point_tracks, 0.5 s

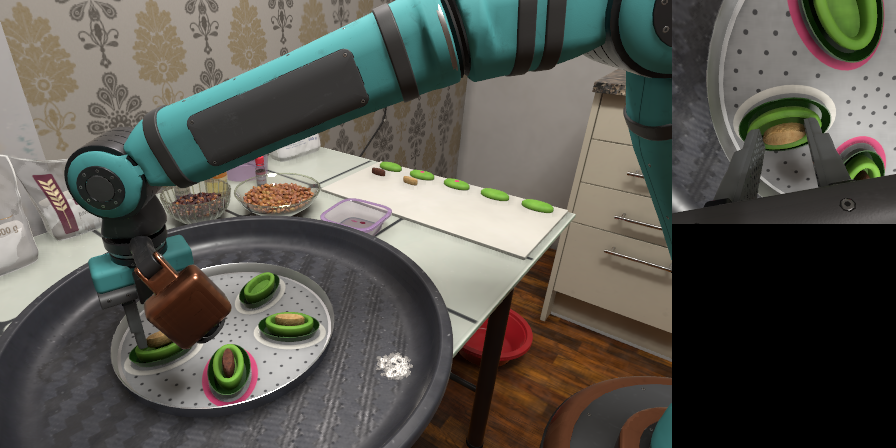R -233 141 603, 1 88 47, 85 -25 46, 37. Camera 449, -2 -89 -46
0: (139.1, 252.1, 0.547)
1: (135.9, 337.6, 0.590)
2: (180.0, 322.1, 0.616)

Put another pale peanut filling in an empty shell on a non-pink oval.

0: (139.6, 254.6, 0.548)
1: (129.5, 342.2, 0.588)
2: (186.7, 321.9, 0.621)
